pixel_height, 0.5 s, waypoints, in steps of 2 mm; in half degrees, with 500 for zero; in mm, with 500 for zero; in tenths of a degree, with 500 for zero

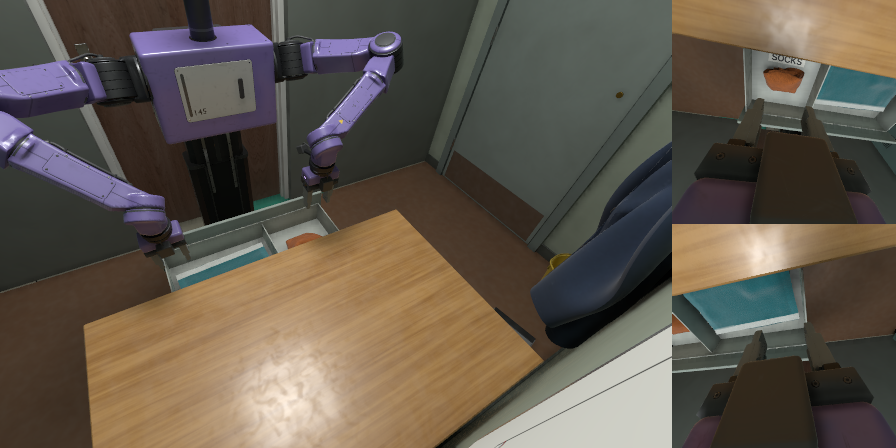R -376 731 555, -1 99 15, -87 7 -49, 55. L -3 660 745, -6 100 7, -87 -2 -50, 55. Base. Camera 1597, 6 71 70, 100 -8 0

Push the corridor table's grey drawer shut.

R173257435 L325194475501500499500 B500500500
